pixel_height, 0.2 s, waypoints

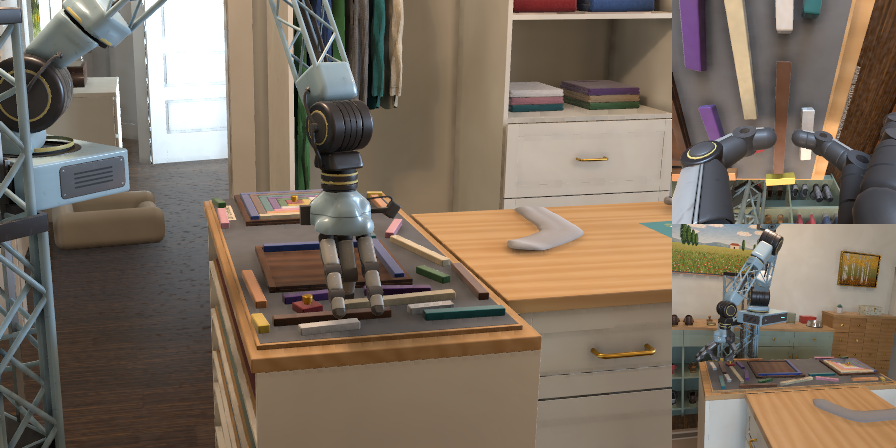R 7 518 1483, 1 100 -5, 22 -5 -97, 18, tips 0 -21 158, 30 125 157, 0 20 160, -30 124 157. Base. Camera 575, 0 26 97, 100 0 0

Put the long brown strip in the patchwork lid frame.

R332308031500500500501t500500500i500500500m500500500r500500501 B500500500
